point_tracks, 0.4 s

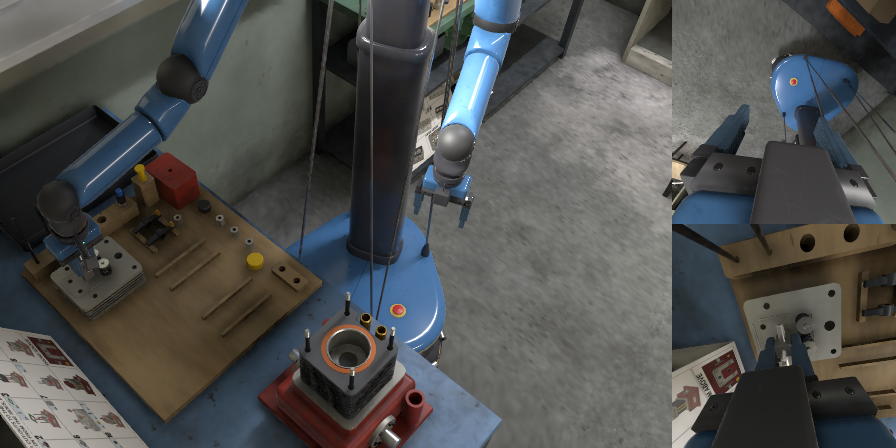R -519 82 1415, -12 55 83, 68 -56 47, 22. L 236 -23 1560, -2 63 78, -93 -29 21, 94. Base. Camera 2040, 2 -63 -78
0: (70.6, 231.7, 1.315)
1: (73.4, 269.2, 1.405)
2: (90.8, 257.2, 1.424)
10: (446.9, 176.8, 1.467)
11: (415.0, 205.6, 1.572)
12: (463.6, 220.2, 1.548)
base: (0.000, 0.000, 0.000)

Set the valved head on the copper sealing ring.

0: (69.3, 219.1, 1.277)
1: (77.0, 255.8, 1.371)
2: (85.1, 249.6, 1.381)
10: (447.2, 176.6, 1.467)
11: (415.3, 205.4, 1.572)
12: (463.8, 220.0, 1.548)
